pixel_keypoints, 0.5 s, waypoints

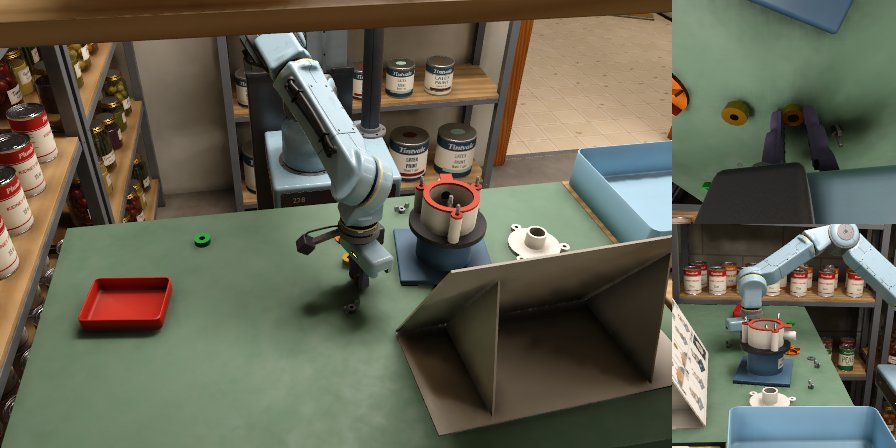R 35 86 1041, -2 79 61, 50 53 -68, 19. Base. Camera 721, 1 -79 -61

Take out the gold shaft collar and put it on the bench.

R522494503511562508527588498 B500500500
